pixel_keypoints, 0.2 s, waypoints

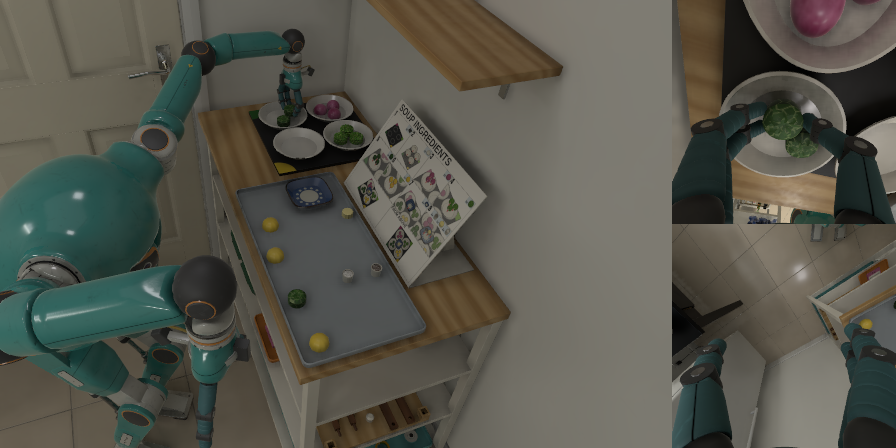R -164 239 786, -6 72 70, 15 -68 72, 126, tips 0 -75 146, 12 74 147, -12 74 147. L -148 -380 1802, -8 71 70, 56 61 -56, 36, tips 0 27 145, 12 -26 146, -12 -27 146. Base. Camera 1039, 7 -72 -69

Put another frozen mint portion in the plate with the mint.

R378677500369820500400683500 L455283505458336507451327502t500494499i500504499m500505499 B500500500
